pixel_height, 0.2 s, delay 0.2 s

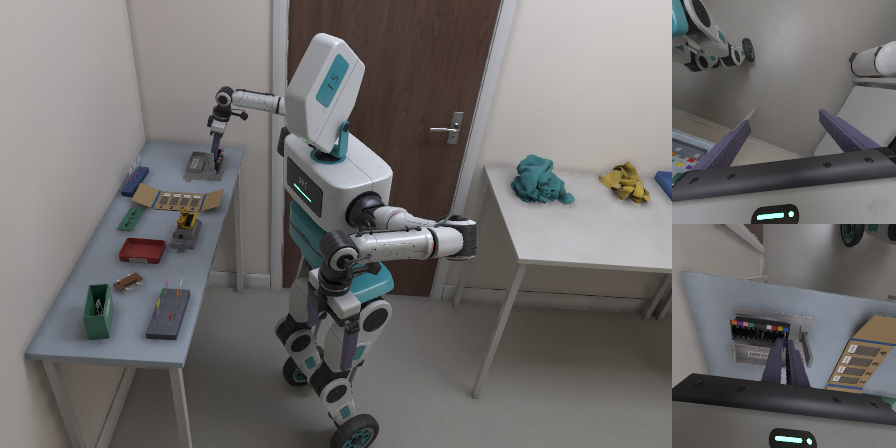R -398 1178 1977, -21 98 0, -2 0 -100, 8. L 56 950 836, 0 100 0, 52 0 -85, 128. Base. Camera 1262, 4 60 80, 100 -7 0

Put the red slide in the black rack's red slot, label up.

R213152089500499500501 L328341313 B500500500
